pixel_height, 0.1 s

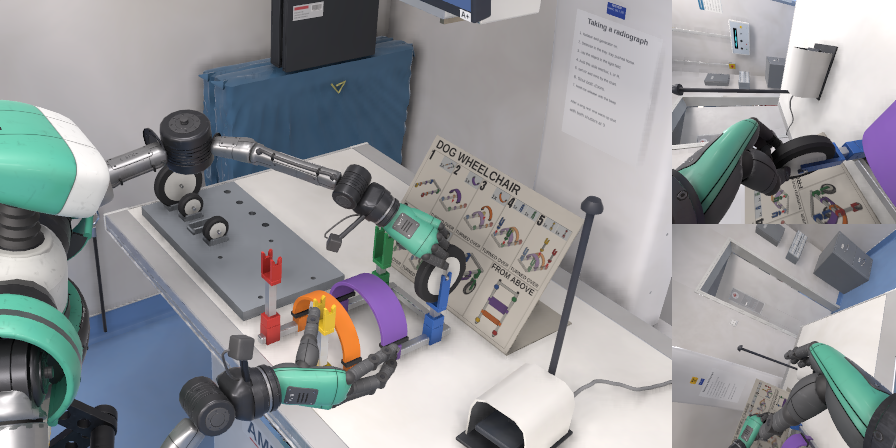R 60 721 894, 42 -11 90, 89 21 -40, 96, tips 15 -12 123, 21 106 124, 4 106 125, -13 107 122, -28 104 102. L 235 875 1311, 57 71 41, -62 5 79, 4, tips 9 -35 122, 15 -63 125, 7 -46 63, -10 -43 56, -22 -42 51. Base. Camera 1066, 3 52 85, 100 -5 0

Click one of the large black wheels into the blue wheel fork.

R354333344500500500500 L436264181501500505496t511465482i508539479m500501500r500500500l500500500 B500500500
